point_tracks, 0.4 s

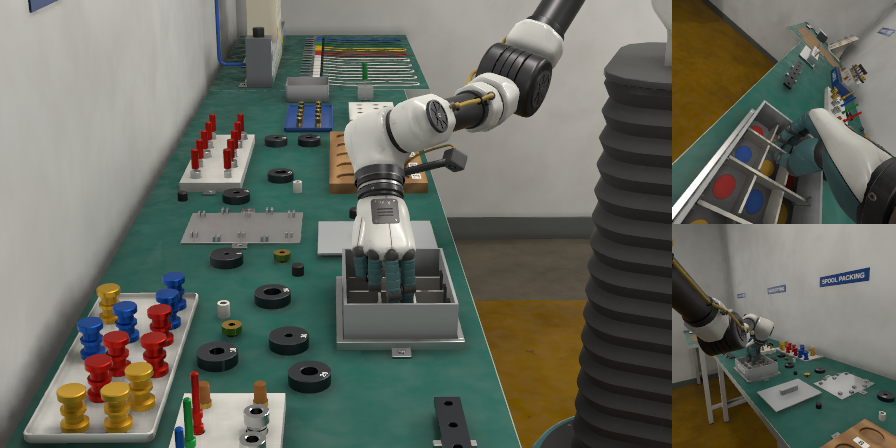R 78 104 1203, 2 96 27, 4 27 -96, 0, tips 15 39 124, 24 53 125, 7 53 125, -10 43 56, -22 42 51. Base. Camera 551, 0 -94 -35
0: (395.6, 213.3, 1.171)
1: (395.3, 301.8, 1.212)
2: (396.9, 307.3, 1.193)
3: (0.015, 0.039, 0.124)
4: (0.024, 0.053, 0.125)
5: (0.007, 0.053, 0.125)
6: (-0.010, 0.043, 0.056)
7: (-0.022, 0.042, 0.051)
base: (0.000, 0.000, 0.000)

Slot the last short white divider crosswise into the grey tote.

0: (395.5, 215.0, 1.171)
1: (395.2, 303.5, 1.213)
2: (396.7, 309.0, 1.193)
3: (0.015, 0.038, 0.124)
4: (0.024, 0.054, 0.125)
5: (0.006, 0.053, 0.125)
7: (-0.021, 0.042, 0.051)
